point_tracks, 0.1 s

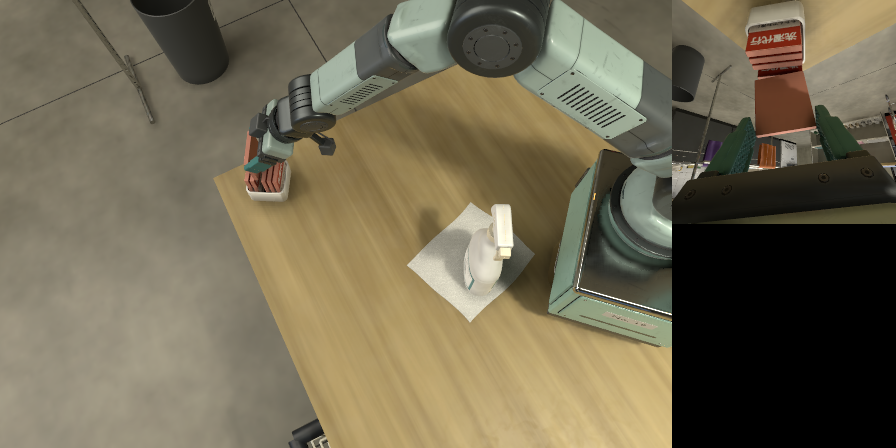R -154 -146 1001, -52 18 83, -7 96 -26, 71. Camera 1035, -10 -38 -92
0: (282.2, 125.8, 0.901)
1: (257.4, 125.3, 1.013)
2: (252.0, 169.3, 0.989)

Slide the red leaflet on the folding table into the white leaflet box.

0: (283.4, 129.3, 0.912)
1: (258.7, 128.9, 1.023)
2: (253.5, 171.4, 1.000)
